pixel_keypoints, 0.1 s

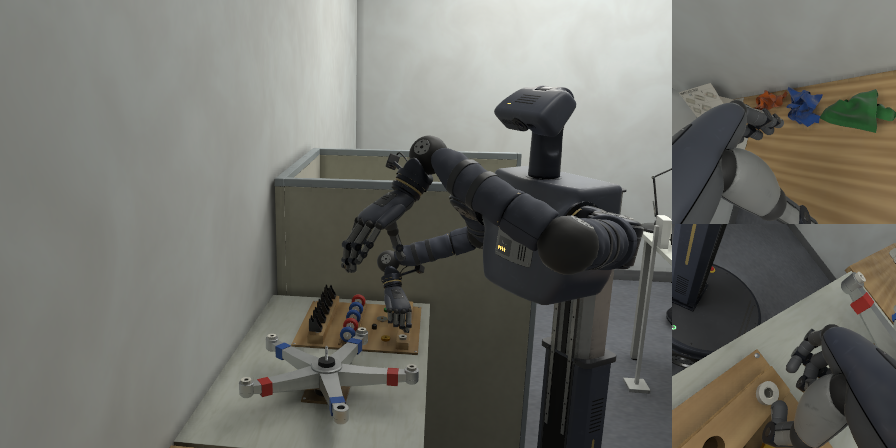R 208 334 2082, 0 97 26, 23 25 -94, 19, tips 17 23 106, 17 71 108, 6 43 74, -10 40 66, -22 39 59. L 73 67 1265, 0 97 26, 90 -11 42, 96, tips 15 12 123, 21 -106 124, 4 -106 125, -13 -107 122, -28 -104 102. Base. Camera 1672, 0 -97 -26

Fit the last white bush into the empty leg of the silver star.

R566609501563658503568667499t500499500m500500500r500500500l500500500 L538459500 B500500500
